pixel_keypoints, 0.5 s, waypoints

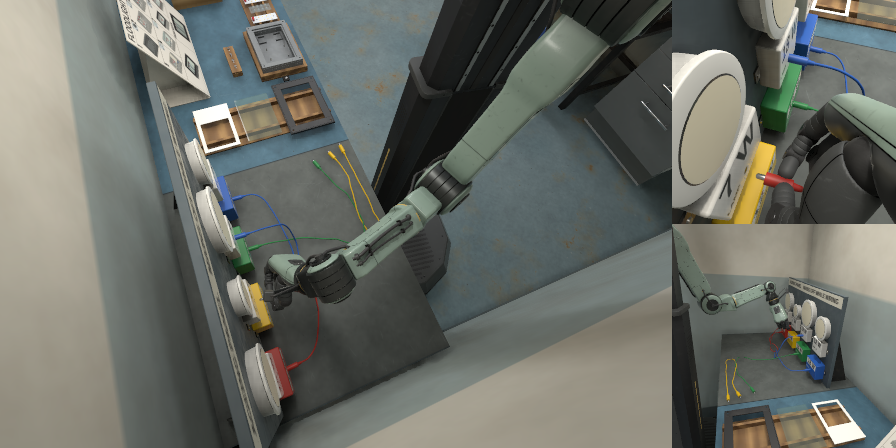R -152 171 787, -37 71 60, -33 -70 63, 0, tips 22 42 129, 26 66 131, 8 55 76, -13 51 67. Base. Camera 946, 7 -37 -92

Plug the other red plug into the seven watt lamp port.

R449558500435612499434601499t501509496i501491495m500500500r500501500 B500500500
